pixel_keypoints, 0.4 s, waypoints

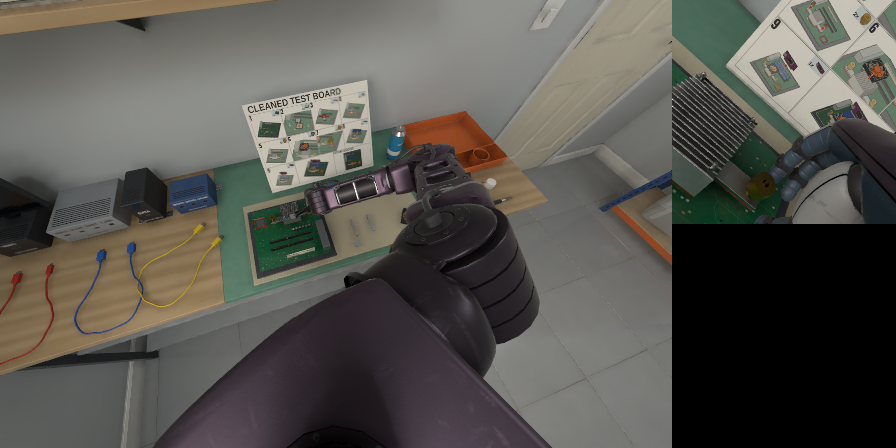R -79 -54 761, 0 47 88, -31 -84 45, 22, tips 13 23 104, 21 60 106, 5 55 105, -9 34 56, -18 33 50. Base. Head -42 62. Camera 703, 0 -47 -88

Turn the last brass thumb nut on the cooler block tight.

R463437509469476510467464504t500500500i498495499m500500500r500500499l501500499 B500500499 E503499
